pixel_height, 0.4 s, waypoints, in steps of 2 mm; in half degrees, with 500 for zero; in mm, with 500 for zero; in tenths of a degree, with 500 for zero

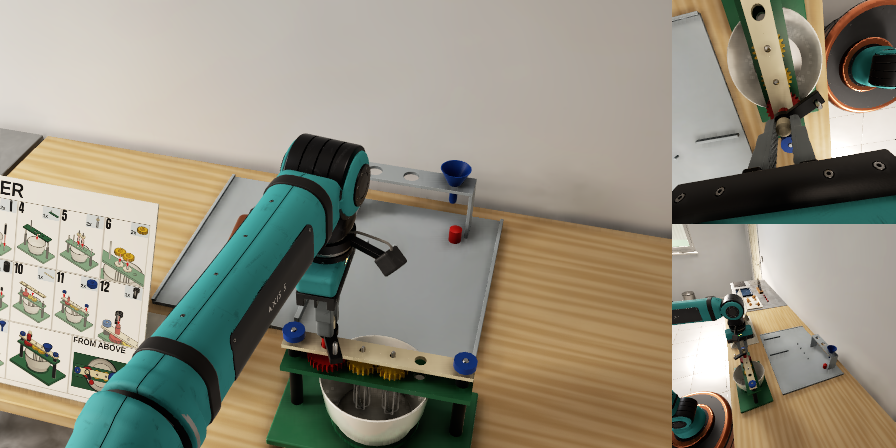R -10 756 751, 1 100 0, -24 0 -97, 17. Base. Camera 1801, 0 62 78, 100 0 0

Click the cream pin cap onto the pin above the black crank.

R327318523500500500483 B500500500
